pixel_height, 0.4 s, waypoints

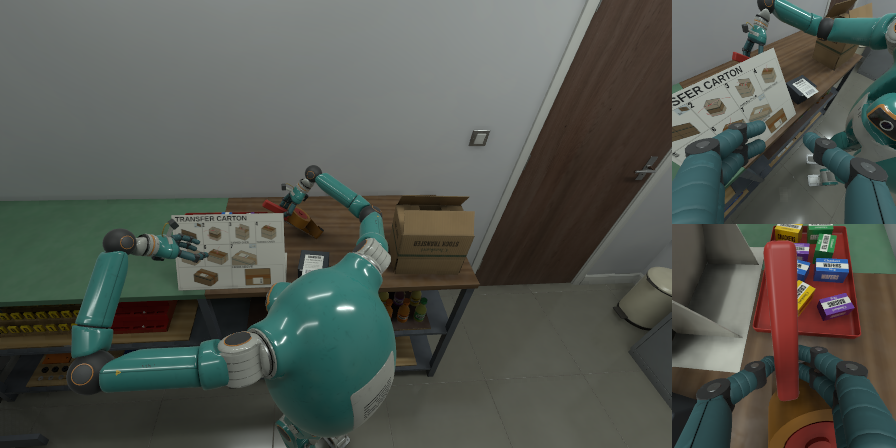R -195 990 1199, -57 81 -13, -21 1 98, 15, tips 0 -16 144, 12 17 147, -12 17 148. L -391 782 757, 53 64 55, 72 -1 -69, 40, tips 0 29 145, 12 -28 146, -12 -28 146. Base. Camera 1135, 3 66 75, 100 -4 0

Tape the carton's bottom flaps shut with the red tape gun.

R282210159499532510485t500526487i500475489m500474487 L198249354500500500501t500500500i500500500m500500500 B500500500
